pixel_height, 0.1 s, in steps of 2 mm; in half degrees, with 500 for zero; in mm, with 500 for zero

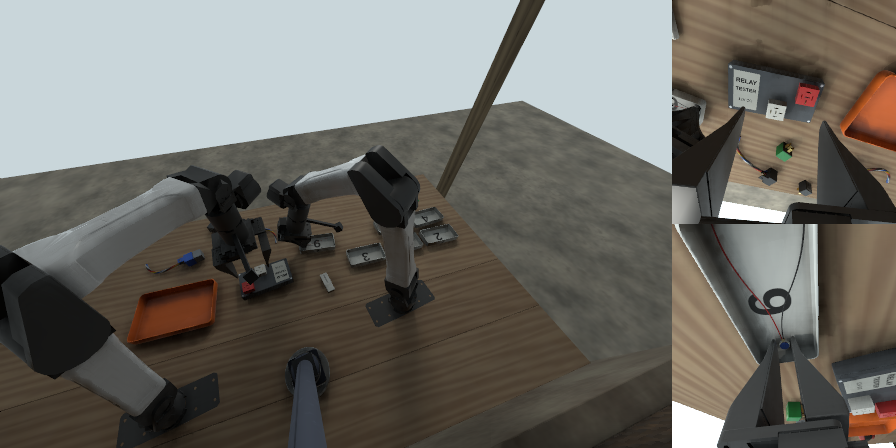R -107 624 437, -27 96 -3, 18 2 -98, 15. L -213 506 277, 0 100 5, -92 2 -39, 75. Camera 1441, 0 77 64, 100 0 0

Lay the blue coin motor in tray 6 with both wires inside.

R303243409500500500509 L251268468
